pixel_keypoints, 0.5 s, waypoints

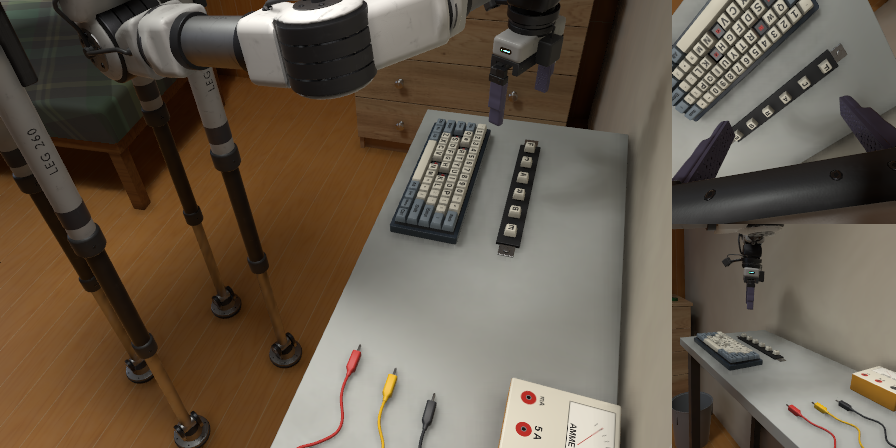R 288 -195 893, 10 71 70, 74 -52 43, 110. Base. Camera 662, -9 -72 -69

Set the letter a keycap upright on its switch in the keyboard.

R697283545678404544693357538 B500500500
